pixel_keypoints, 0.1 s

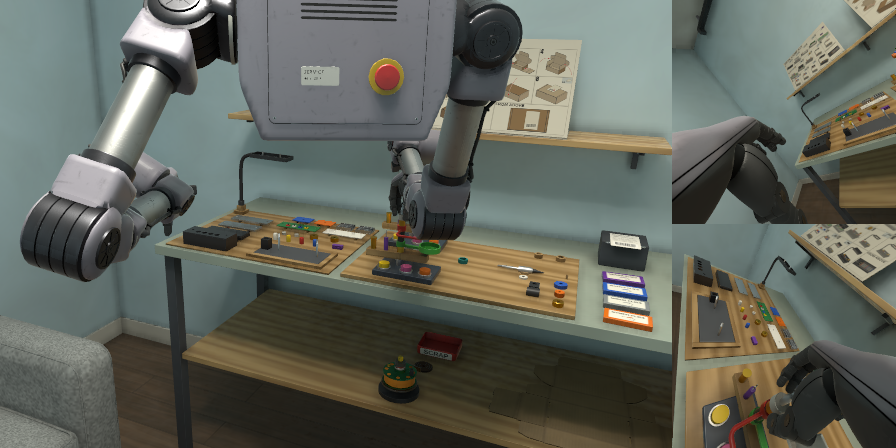R 171 -28 1509, -1 95 30, -31 -29 91, 35, tips 15 21 124, 23 71 125, 5 71 125, -11 41 63, -27 38 57. L -349 -31 1219, -8 67 74, 9 74 -67, 96, tips 15 12 123, 26 -105 124, 5 -106 125, -16 -106 122, -40 -102 103. Base. Camera 1377, 2 -95 -30

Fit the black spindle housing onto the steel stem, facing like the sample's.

R566412499569485497560475501t500500500i500502500m500500500r500499503l500500502 Lt500500500m500500500l500500500 B500500500
